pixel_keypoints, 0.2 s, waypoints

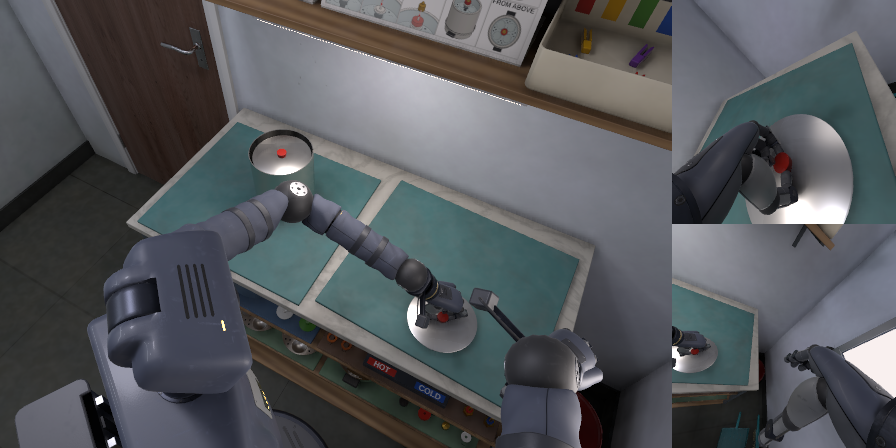R 296 216 687, -1 59 80, 86 -41 31, 96, tips 15 -12 123, 21 106 124, 4 106 125, -13 107 122, -28 104 102. L 270 242 1190, -1 59 81, -100 -1 -1, 13, tips 17 -27 106, 18 -65 107, 6 -44 72, -10 -40 64, -21 -39 58. Base. Camera 1113, 1 -59 -80

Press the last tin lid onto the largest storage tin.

R732669500 L614606496601638497608639497t501489497i502511496m500500497r500500497l501499497 B500500500
